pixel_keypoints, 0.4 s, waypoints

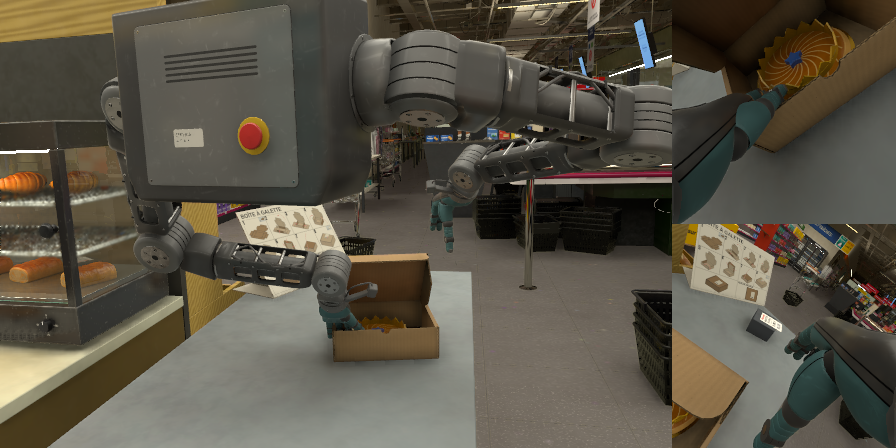R 243 28 1279, 0 92 40, -11 -40 91, 96, tips 15 -13 123, 21 106 124, 4 107 126, -12 106 122. L 15 291 1228, 2 100 2, -5 2 -100, 28, tips 56 -104 74, 27 -143 97, 4 -152 102, -18 -146 95. Base. Camera 1344, -4 -98 -17

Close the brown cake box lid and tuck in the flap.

R569445500571534514559494507t500500500m500500500r500500500 L505613500505700497506690503t500500500i500500500m485500497r514502502 B500500500
